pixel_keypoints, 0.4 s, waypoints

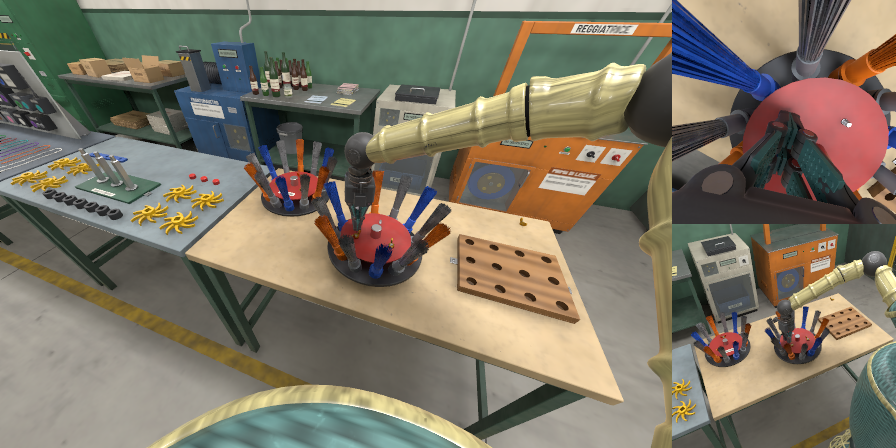R 65 -8 760, 0 75 66, 100 1 -1, 0. Base. Camera 627, 0 -75 -67

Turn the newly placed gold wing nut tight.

R530467425522517433532517433 B500500500
